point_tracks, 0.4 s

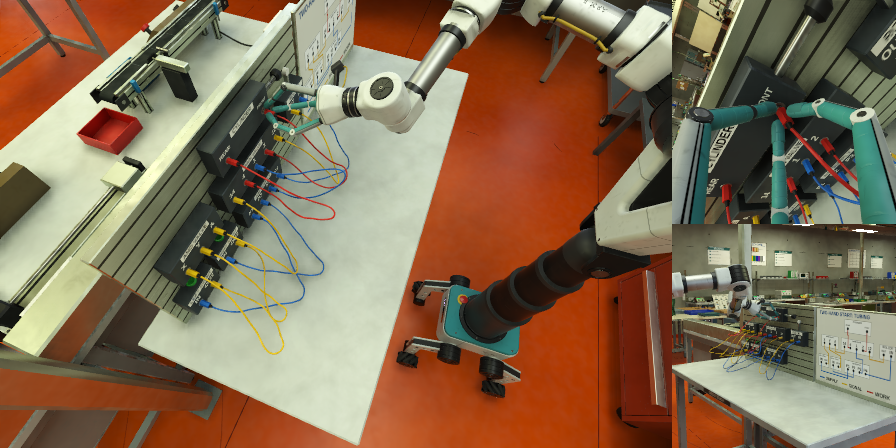R -153 -269 798, -88 -7 48, 36 55 75, 14, tips 0 -16 200, 10 5 196, -13 0 196. Base. Camera 899, 2 -49 -87
0: (313.6, 105.7, 0.741)
1: (267.5, 104.7, 0.785)
2: (274.6, 115.9, 0.810)
3: (0.000, -0.016, 0.200)
4: (0.010, 0.005, 0.196)
5: (-0.013, 0.000, 0.196)
base: (0.000, 0.000, 0.000)

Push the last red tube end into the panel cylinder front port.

0: (318.2, 121.1, 0.765)
1: (270.7, 107.3, 0.786)
2: (274.3, 118.1, 0.812)
3: (0.000, -0.015, 0.200)
5: (-0.011, 0.003, 0.196)
